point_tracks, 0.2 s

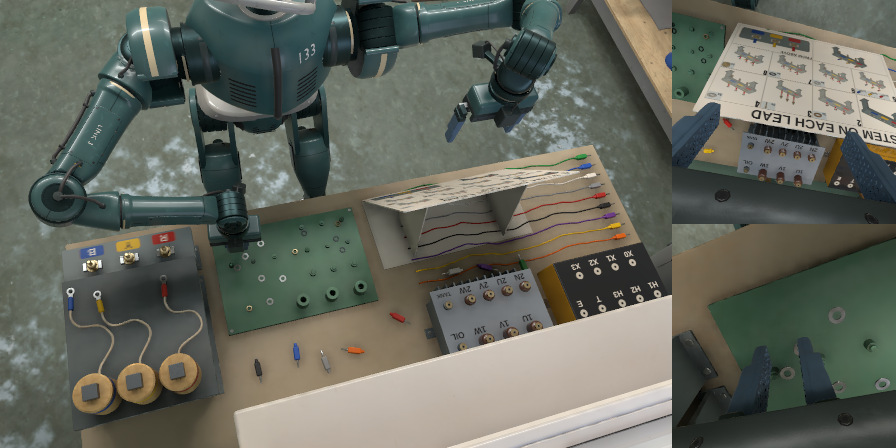R -231 50 1224, -11 37 92, 98 -10 16, 25. L 271 -178 986, -12 38 92, 96 -19 20, 110. Base. Camera 1987, 11 -38 -92
0: (232.9, 225.5, 1.114)
1: (226.5, 245.5, 1.221)
2: (246.1, 243.4, 1.228)
10: (505.0, 89.8, 0.876)
11: (509.5, 123.7, 0.999)
12: (447.1, 134.3, 0.973)
base: (0.000, 0.000, 0.000)

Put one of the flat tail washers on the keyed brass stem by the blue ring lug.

0: (238.4, 230.1, 1.112)
1: (231.6, 250.7, 1.218)
2: (250.9, 246.4, 1.228)
10: (504.9, 89.8, 0.876)
11: (509.5, 123.7, 0.999)
12: (447.0, 134.3, 0.973)
